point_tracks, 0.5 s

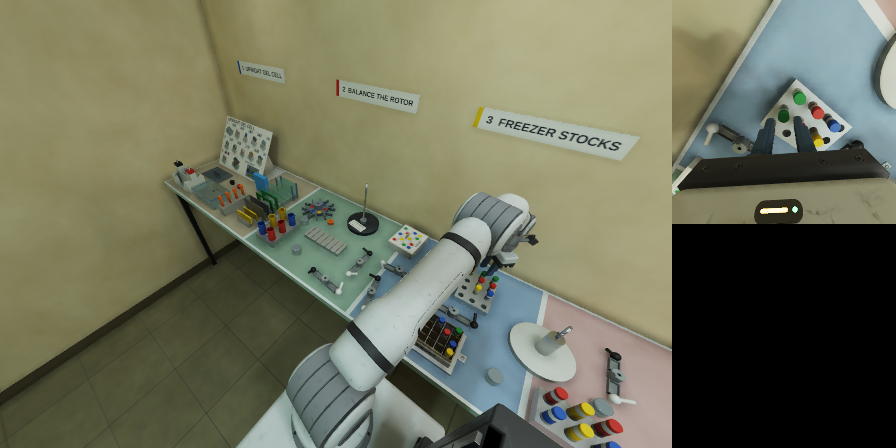R 538 159 891, 0 74 67, 11 67 -74, 27. Base. Camera 1580, 0 -74 -67
0: (501.1, 244.5, 0.811)
1: (482.5, 262.4, 0.908)
2: (489.8, 272.9, 0.874)
base: (0.000, 0.000, 0.000)

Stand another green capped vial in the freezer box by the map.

0: (498.1, 248.9, 0.826)
1: (480.1, 266.0, 0.924)
2: (487.2, 276.5, 0.889)
